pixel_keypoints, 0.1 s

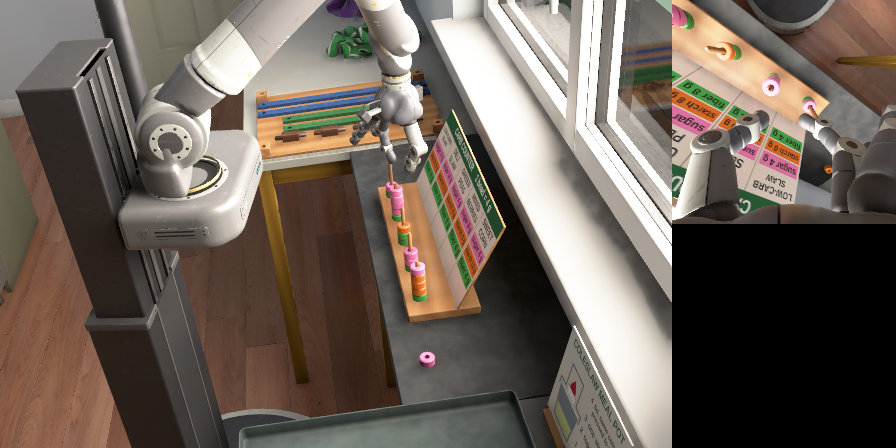R 140 -142 1830, 9 83 55, -58 -40 71, 39, tips 0 -32 176, 30 124 157, 0 30 178, -30 123 158. Camera 1083, -11 -82 -56

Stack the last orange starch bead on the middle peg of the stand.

R563319506572403504557385508t500500500i500500500m500500500r500501499
